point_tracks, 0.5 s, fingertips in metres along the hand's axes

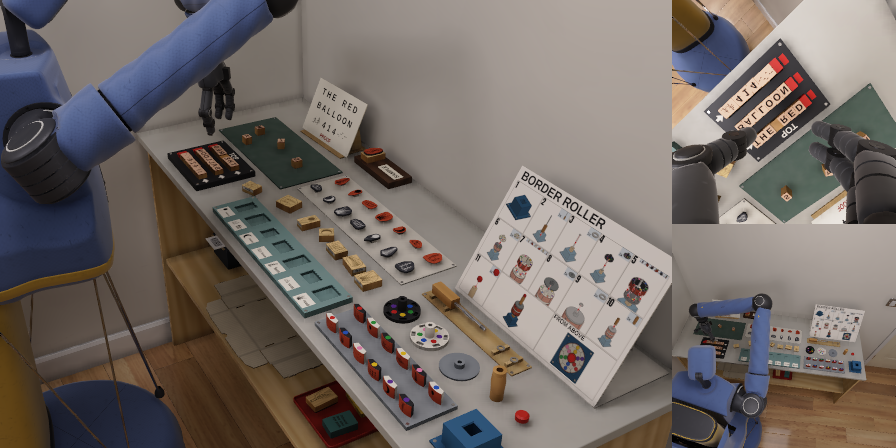R -321 -283 2273, 2 84 55, 26 -53 81, 70, tips 0 -48 177, 15 45 178, -15 45 178. Base. Camera 1065, 0 -85 -52
0: (211.6, 77.1, 2.207)
1: (209.9, 125.8, 2.236)
2: (222.3, 111.4, 2.309)
3 thumb: (0.000, -0.048, 0.177)
4 index: (0.015, 0.045, 0.178)
5 middle: (-0.015, 0.045, 0.178)
base: (0.000, 0.000, 0.000)

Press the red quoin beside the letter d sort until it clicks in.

0: (211.7, 69.8, 2.164)
1: (211.5, 119.9, 2.188)
2: (219.0, 106.0, 2.265)
3 thumb: (0.000, -0.047, 0.177)
5 middle: (-0.015, 0.046, 0.178)
